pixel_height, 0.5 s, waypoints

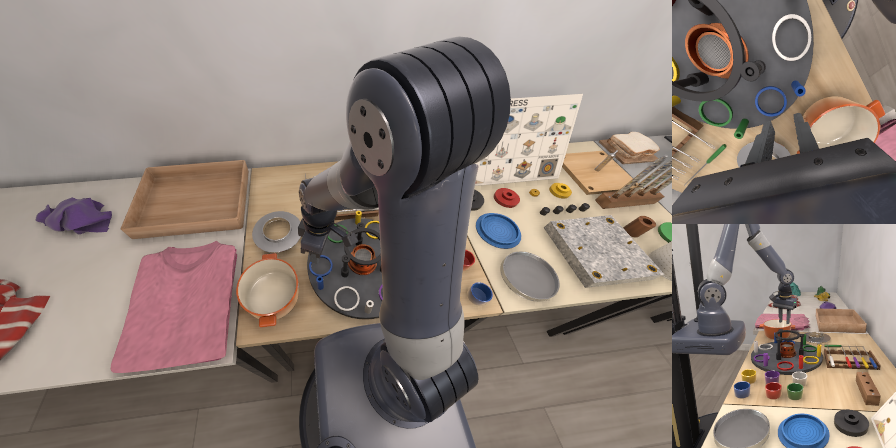R -50 623 352, -8 100 -3, -29 -5 -96, 30. Base. Head -7 54. Camera 764, 0 81 58, 100 0 0

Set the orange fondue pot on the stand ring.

R280255107492513494500 B500500500
